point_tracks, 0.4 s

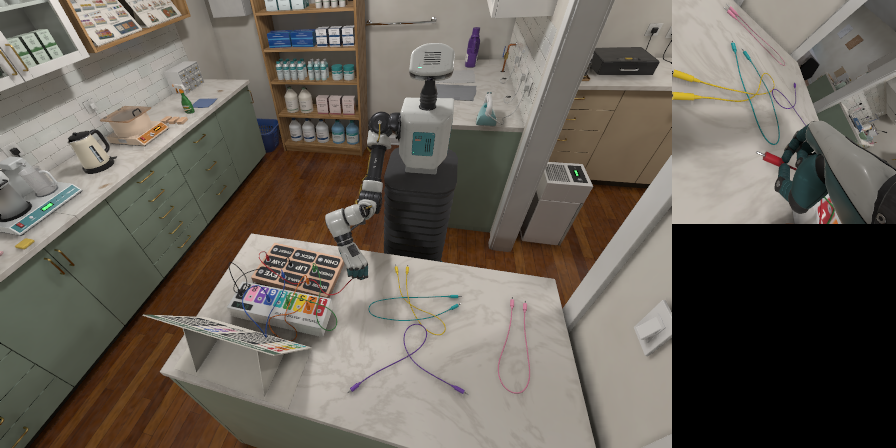R 76 196 1163, -2 85 52, 60 42 -67, 0, tips 17 38 106, 19 54 108, 7 45 63, -10 43 56, -22 42 51. Base. Camera 1898, -9 -73 -68
0: (357.7, 250.1, 1.100)
1: (354.1, 275.3, 1.170)
2: (357.7, 278.3, 1.156)
3: (0.017, 0.038, 0.106)
4: (0.019, 0.054, 0.108)
5: (0.007, 0.045, 0.063)
6: (-0.010, 0.043, 0.056)
7: (-0.022, 0.042, 0.051)
base: (0.000, 0.000, 0.000)

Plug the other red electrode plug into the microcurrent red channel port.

0: (341.4, 237.5, 1.102)
1: (337.1, 267.2, 1.152)
2: (341.6, 269.0, 1.141)
3: (0.019, 0.050, 0.100)
4: (0.021, 0.043, 0.101)
5: (0.007, 0.044, 0.063)
7: (-0.021, 0.042, 0.051)
